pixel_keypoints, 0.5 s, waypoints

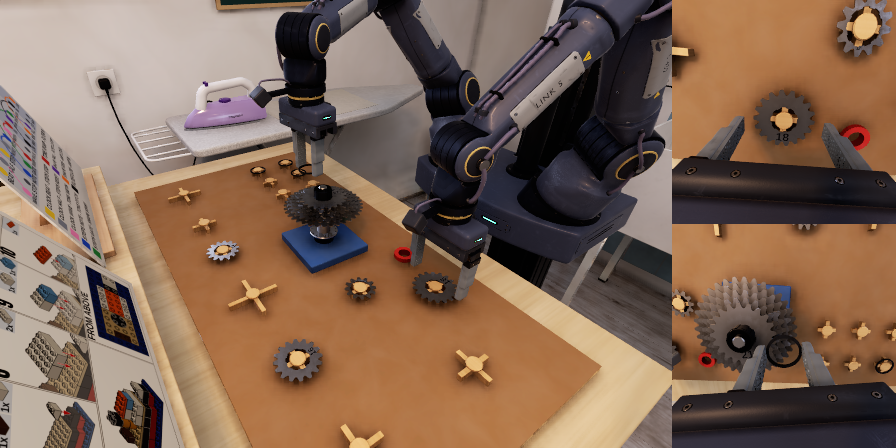R -52 -114 723, 0 83 56, -66 -42 62, 41. L 174 86 637, 0 83 56, -56 -46 68, 91. Base. Camera 482, 0 -83 -56

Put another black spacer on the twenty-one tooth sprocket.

R484333440490433462482427429 L612485500 B500500500
